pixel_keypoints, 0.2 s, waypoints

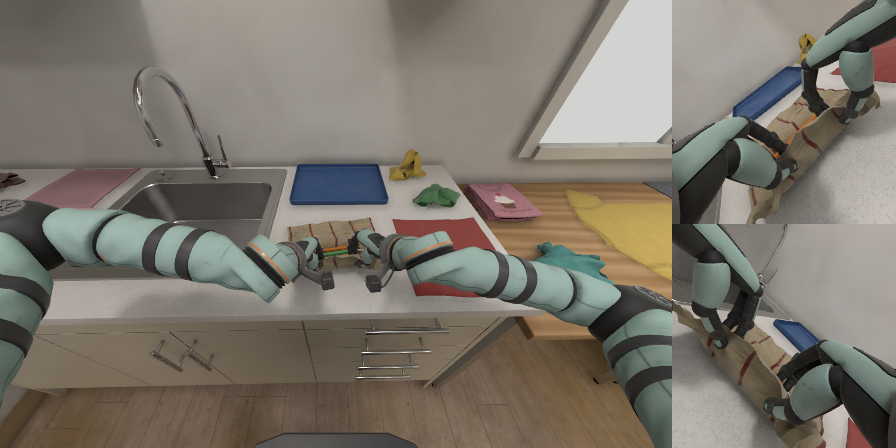R 45 76 510, -28 58 77, -35 -81 48, 17, tips 13 25 104, 18 55 105, 3 55 105. L -38 93 492, 24 63 74, -6 77 -63, 0, tips 15 -41 101, 19 -48 106, 4 -32 102. Base. Head 0 35. Camera 1363, 0 -73 -68

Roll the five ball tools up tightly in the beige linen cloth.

R542506496521557503517543491t501512497i500492498m500496499 L462514500t502479488i497521490m501503498 B500500500
